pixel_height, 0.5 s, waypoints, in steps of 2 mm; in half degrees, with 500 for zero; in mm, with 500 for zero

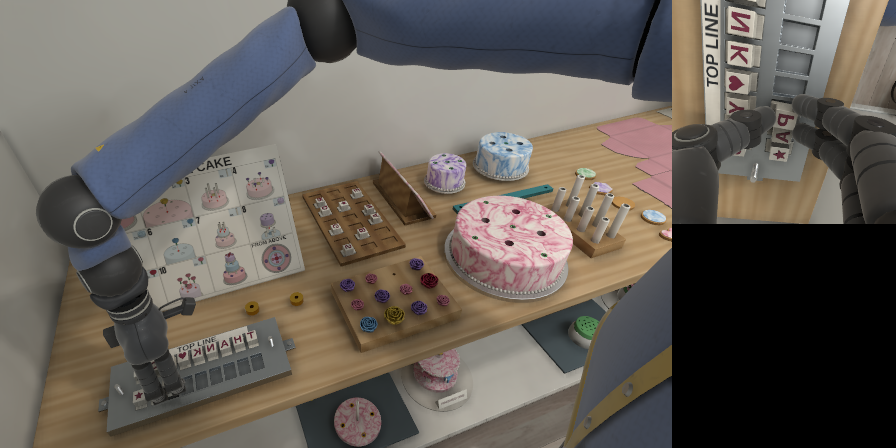R -319 657 391, 0 100 -2, 43 -2 -90, 15, tips 0 -19 177, 15 17 178, -15 19 178. Camera 1563, -2 64 77, 100 3 0

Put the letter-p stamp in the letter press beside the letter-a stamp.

R168378449502495500486t500504499i500499499m500495498
